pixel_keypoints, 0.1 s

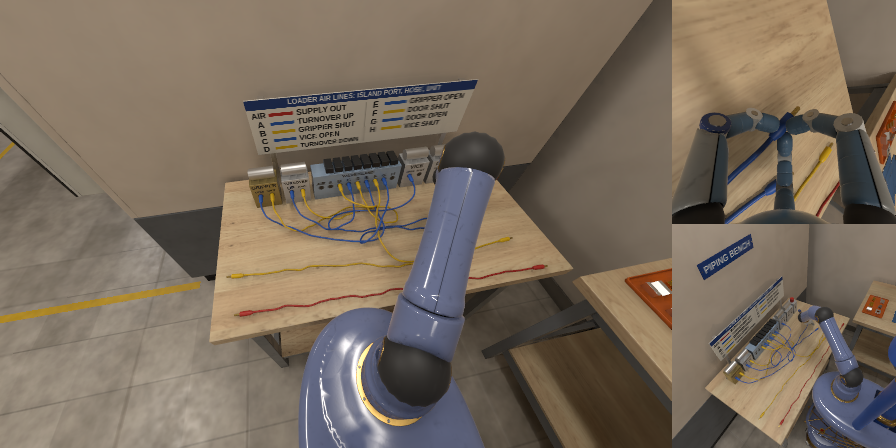R 476 -62 903, 64 29 71, 61 36 -70, 11, tips 0 -15 132, 10 6 131, -12 8 132. Base. Head -12 52. Camera 710, 0 -62 -79

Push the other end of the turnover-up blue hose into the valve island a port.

R622454499628472495634474503t500507496i497498498m508492493 B500500500
